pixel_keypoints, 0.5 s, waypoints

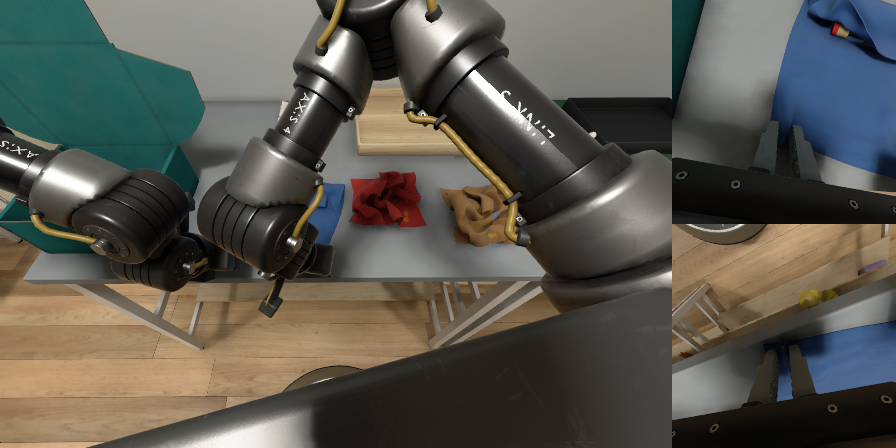R -55 79 553, 6 26 96, -98 -15 10, 14. L -220 55 569, 4 5 100, 100 7 -5, 15. Base. Head -14 55. Camera 514, 0 -57 -82

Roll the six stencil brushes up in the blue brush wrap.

R459542506476559506464556504 L362545504400540503386539503
